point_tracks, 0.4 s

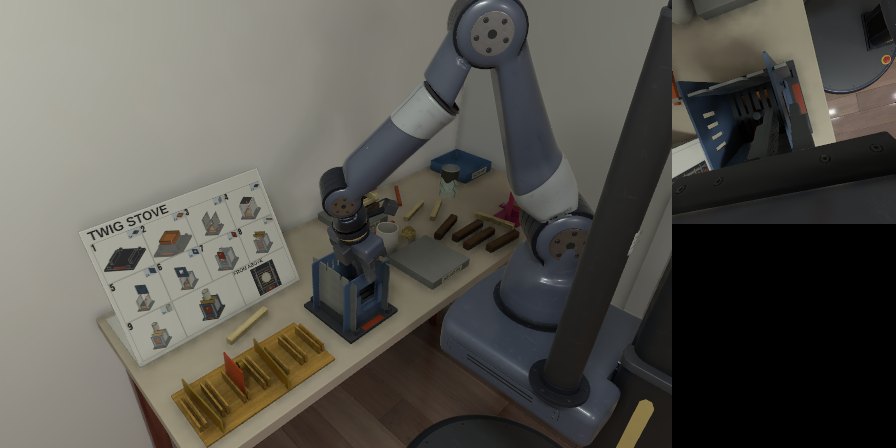R 61 101 983, 24 69 68, 67 39 -63, 16. Base. Camera 748, -1 -84 -54
0: (352.6, 232.3, 0.902)
1: (358.8, 268.5, 0.995)
2: (371.4, 276.7, 0.972)
base: (0.000, 0.000, 0.000)

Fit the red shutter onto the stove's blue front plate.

0: (339.0, 218.8, 0.865)
1: (338.7, 260.3, 0.957)
2: (356.7, 272.3, 0.924)
